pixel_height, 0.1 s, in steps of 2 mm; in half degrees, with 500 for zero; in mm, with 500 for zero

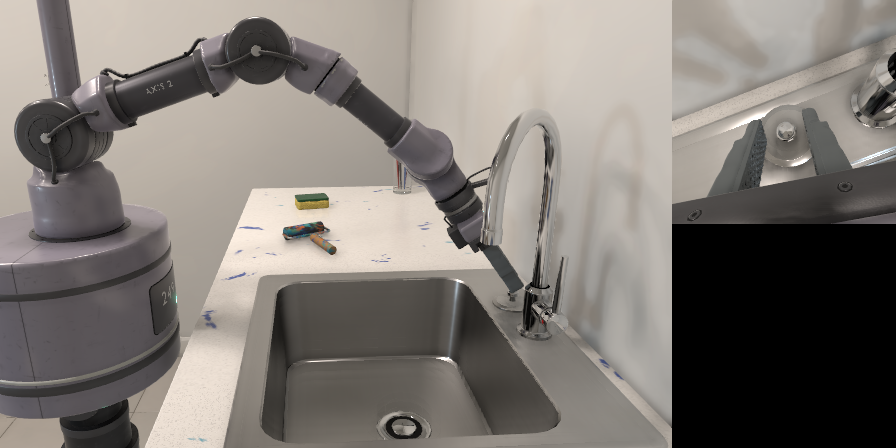R 305 367 853, 58 81 -6, -10 0 -99, 36. Camera 1331, 0 30 95, 100 1 0

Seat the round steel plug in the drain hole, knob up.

R513287473500500500500
